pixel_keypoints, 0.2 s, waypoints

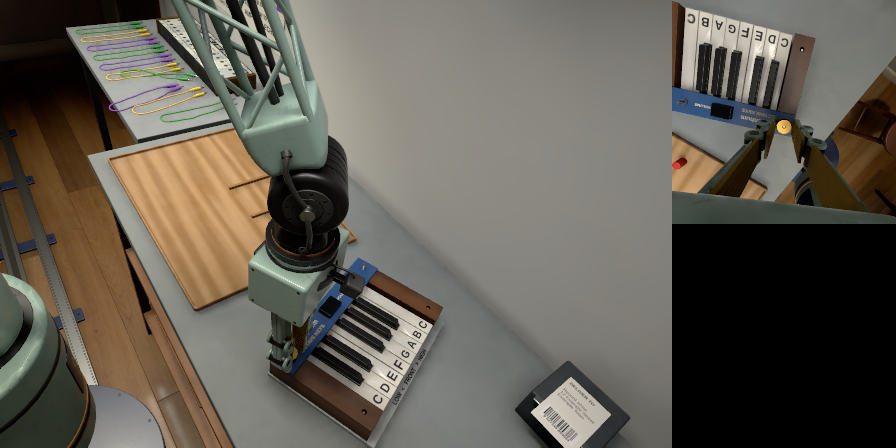R -74 197 717, -13 71 69, -46 57 -68, 32. Base. Camera 732, 13 -72 -69

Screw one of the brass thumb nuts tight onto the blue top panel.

R459616500458668495449699505 B500500500
